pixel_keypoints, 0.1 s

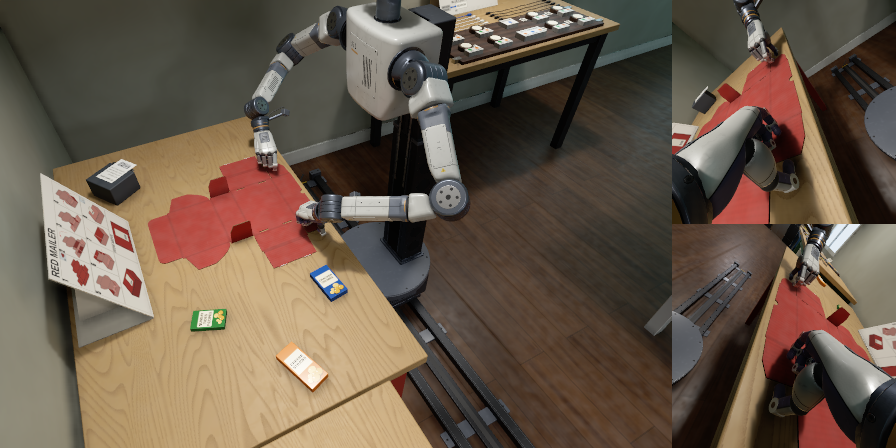R -235 -212 1682, 5 79 62, 29 58 -76, 27, tips 16 18 106, 16 76 107, 6 44 75, -10 40 66, -22 39 60. L -73 8 1460, -6 63 77, 60 64 -48, 27, tips 17 -18 107, 16 -76 107, 6 -44 74, -10 -40 66, -22 -39 60. Base. Camera 1041, -1 -71 -71

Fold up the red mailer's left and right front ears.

R433373501436412501438421501t500499499i500500500m500500500r500500500l500500500 L478466504t500500500i500500500m500500500r500500500l500500500 B500500500
